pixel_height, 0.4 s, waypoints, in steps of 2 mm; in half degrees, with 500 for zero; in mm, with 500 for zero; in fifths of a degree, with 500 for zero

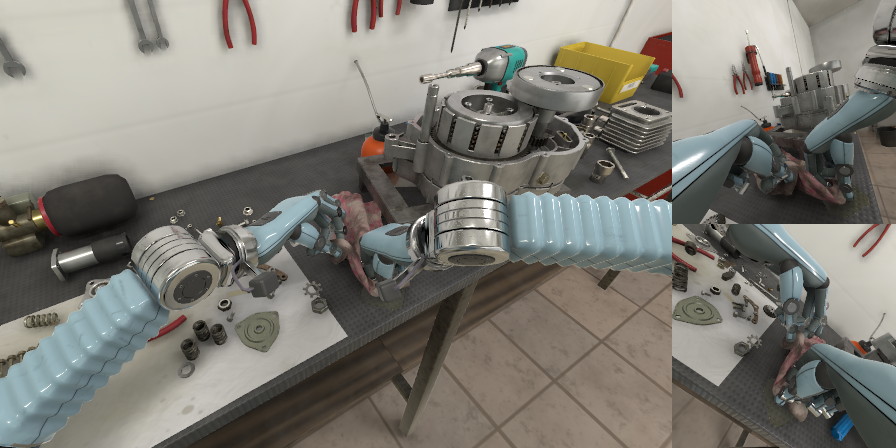R 73 438 343, 15 97 -20, -44 25 86, 0, tips 17 84 125, 18 95 128, 6 70 80, -10 65 58, -22 62 51. L 0 383 383, 52 85 3, -37 26 -89, 0, tips 17 -82 126, 17 -97 128, 5 -57 88, -6 -156 122, -21 -61 52. Head -19 41. Camera 1356, 0 66 75, 100 0 0

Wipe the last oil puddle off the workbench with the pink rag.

R399283458496489504500t501518492i505476490m501499497r500500500l501500500 L350242487500500500500t502480491i505524491m501502493r499500499l500500500
